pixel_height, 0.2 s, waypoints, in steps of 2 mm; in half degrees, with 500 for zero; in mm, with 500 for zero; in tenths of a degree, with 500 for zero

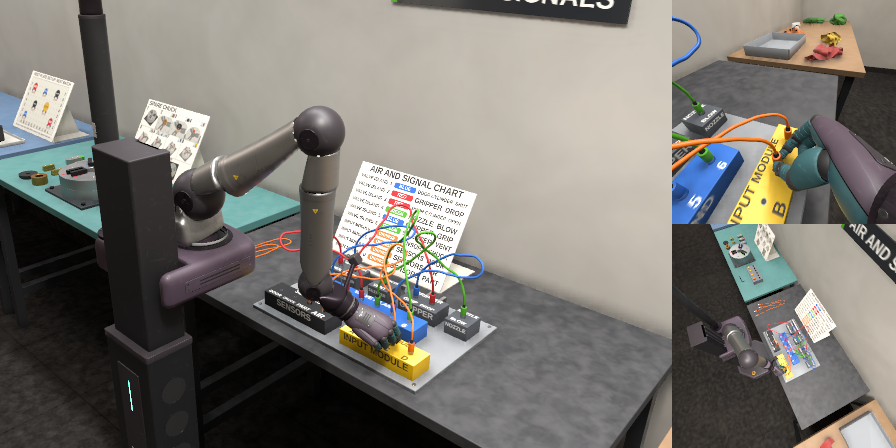R 143 848 1291, 38 80 46, 77 0 -64, 0, tips 17 39 123, 16 59 125, 6 45 63, -10 43 56, -22 42 50. Base. Camera 1726, 1 40 92, 100 -2 0

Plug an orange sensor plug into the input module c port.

R390336439500500500501t499499500i500501500m500500500r500500500l500500500 B500500500
